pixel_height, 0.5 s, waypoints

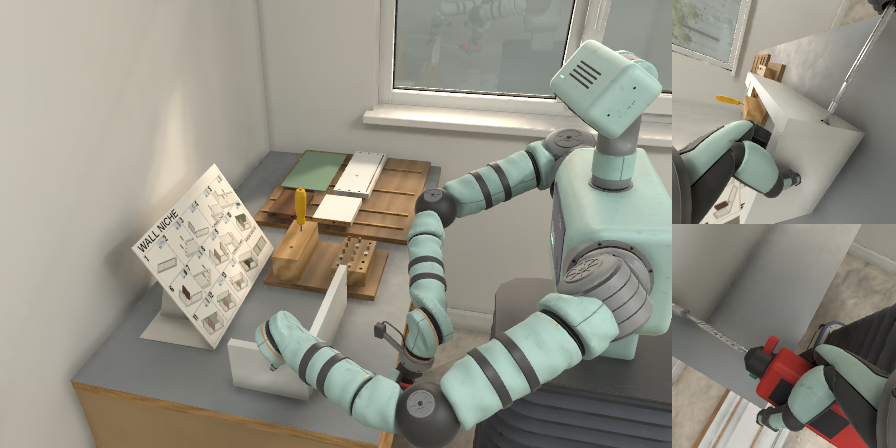R 76 871 726, -52 62 -58, 22 76 61, 19, tips 14 7 104, 18 42 100, 4 35 91. L -133 826 813, -38 92 11, -27 0 -96, 11, tips 11 -25 104, 18 -48 105, 5 -48 106. Base. Camera 912, -1 52 85, 100 2 0

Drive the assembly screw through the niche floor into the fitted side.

R381407043499499501485t501505501i498485490m499487485 L278361084499501500489t507460476i497521489m499521487 B500501500
